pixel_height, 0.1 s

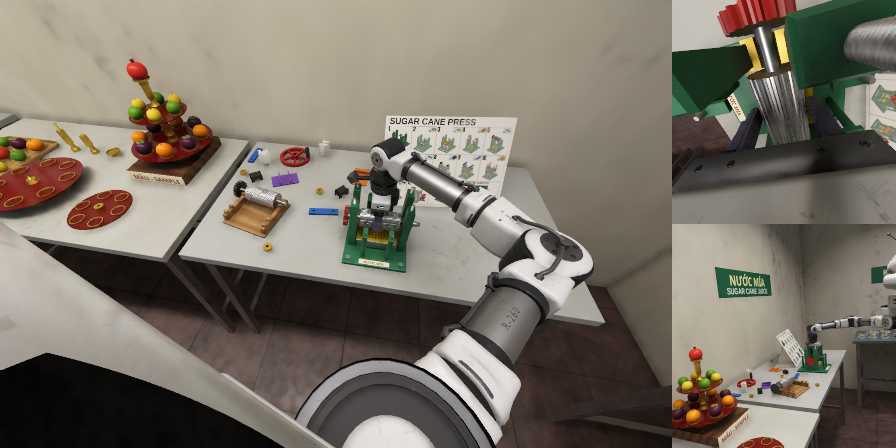R 125 567 518, 2 100 0, 18 0 98, 64. Base. Head 27 49. Camera 660, 0 75 66, 100 0 0

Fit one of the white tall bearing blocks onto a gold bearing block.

R378209130 B500500500
